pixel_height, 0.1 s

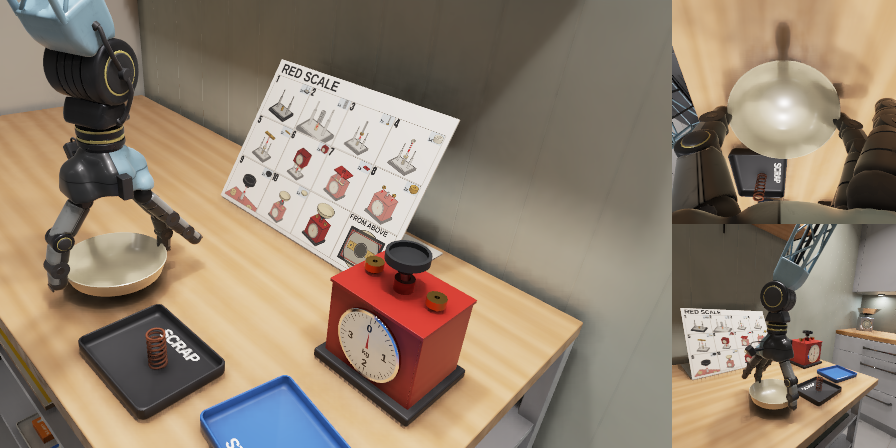R -287 463 680, 0 100 0, 70 0 72, 139, tips 0 -83 177, 30 118 162, 0 79 180, -30 117 164. Camera 514, 5 49 87, 100 -9 0

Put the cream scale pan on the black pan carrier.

R113247066500500500484t500509502i500492506m500486502r500493506
